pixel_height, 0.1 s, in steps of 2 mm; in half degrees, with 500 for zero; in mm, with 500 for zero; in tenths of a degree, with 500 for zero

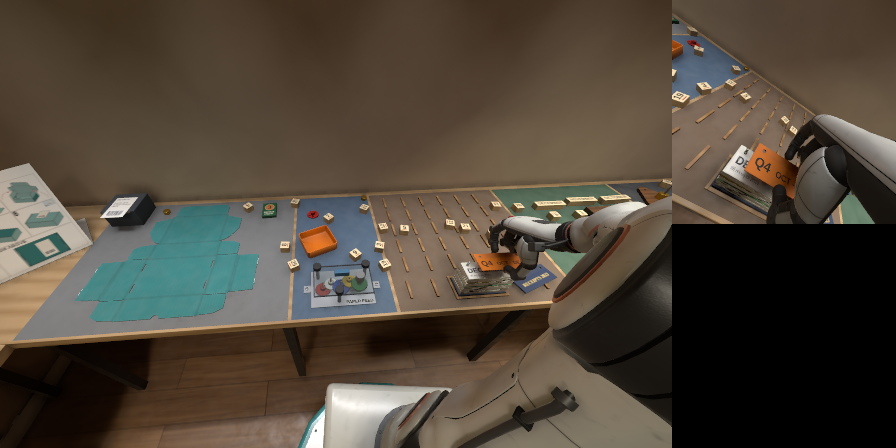R 457 558 429, -2 100 1, -3 -1 100, 29, tips 22 32 158, 23 101 159, 9 64 89, -14 61 79, -31 59 73. Base. Camera 1433, 0 69 72, 100 0 0

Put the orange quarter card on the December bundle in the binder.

R497262436500500500485t501507498i501493498m500500500r500500500l501500500 B500500500
